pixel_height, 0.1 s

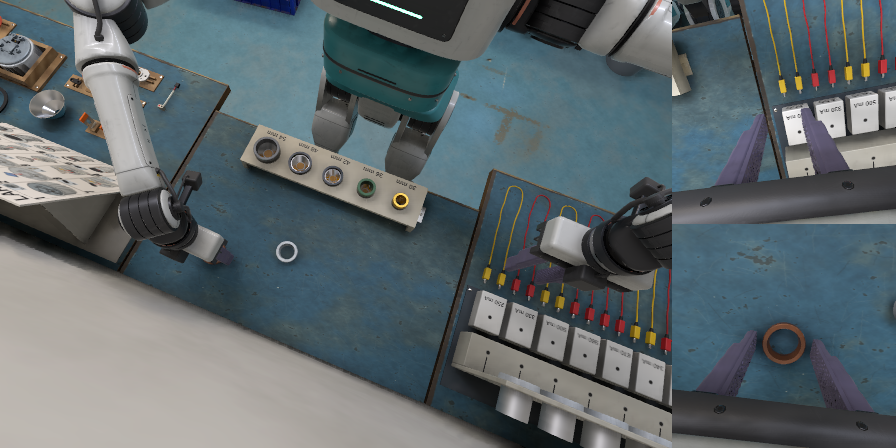R -241 698 141, 0 100 0, 91 0 -41, 67. L 352 557 83, 0 100 0, 91 0 -42, 43. Base. Camera 720, 3 96 28, 100 -4 0

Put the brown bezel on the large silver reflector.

R211250021500500500460 L526269163
